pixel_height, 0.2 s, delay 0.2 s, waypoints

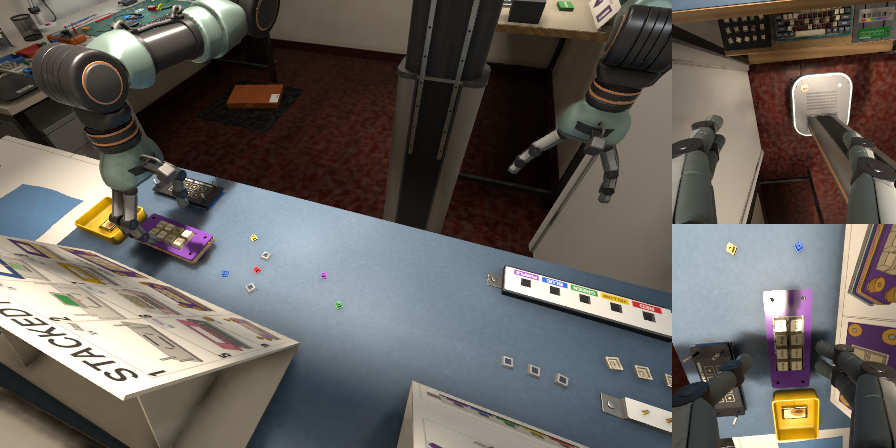R -304 405 388, 0 100 -1, -41 -1 -91, 68, tips 0 -43 146, 12 42 146, -12 42 146. L 389 409 464, 0 100 1, -87 -1 49, 126, tips 0 75 145, 12 -74 147, -12 -74 147. Base. Camera 471, -2 75 67, 100 3 0

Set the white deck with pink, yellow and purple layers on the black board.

R162220064500500500501t500501500i500500500m500500500 L558177062500500500500 B500501500
